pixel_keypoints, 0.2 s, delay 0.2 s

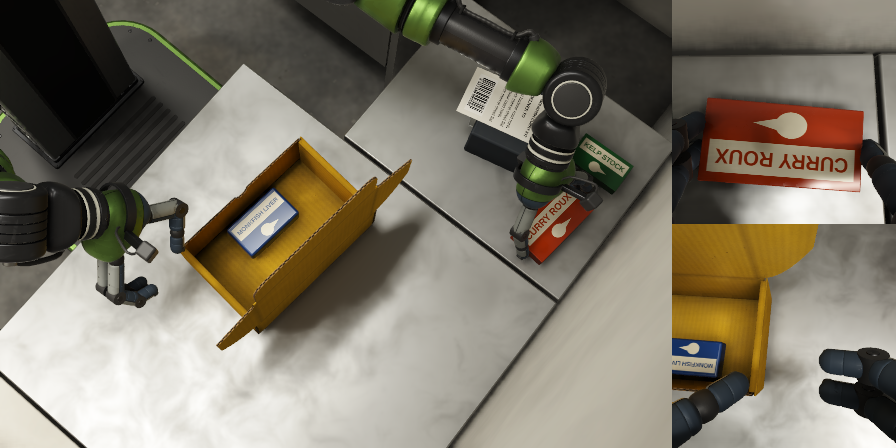R -215 59 1108, 38 52 77, -59 77 -24, 45, tips 0 -32 129, 12 31 130, -12 30 131. L 313 -5 1272, 28 51 81, -71 68 -18, 110, tips 0 63 146, 12 -64 147, -12 -64 147. Base. Camera 2030, 1 -25 -97

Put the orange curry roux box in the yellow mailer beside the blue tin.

R276494500347536500312600500t500499500i500500500m500500500 L707386442695511440752425438t500491502i500508502m500507502 B500500500
